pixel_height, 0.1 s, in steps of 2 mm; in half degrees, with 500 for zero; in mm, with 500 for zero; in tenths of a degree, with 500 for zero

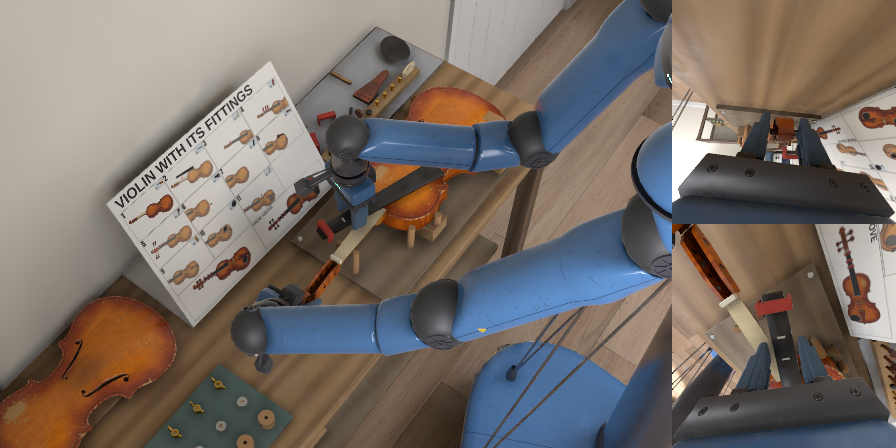R 3 1430 1018, 3 100 2, -55 0 84, 40. L -85 1471 855, 31 70 65, -85 -11 51, 38. Base. Camera 2378, -2 82 57, 100 2 0

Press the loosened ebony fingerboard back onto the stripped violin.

R351212474500500500500 L303299454499500499462 B500500500
